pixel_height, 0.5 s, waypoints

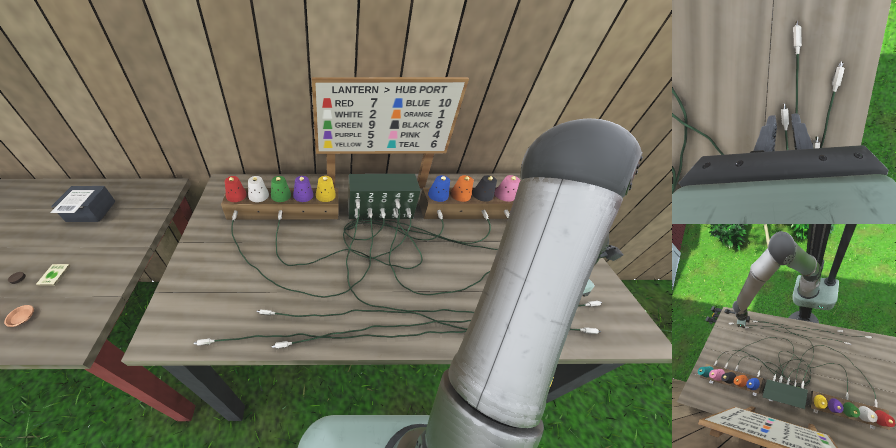R 546 654 394, 26 97 5, 18 0 -98, 22. Base. Head 0 46. Camera 704, 0 72 70, 100 0 0

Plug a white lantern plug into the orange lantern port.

R544298018500503501500 B500500500
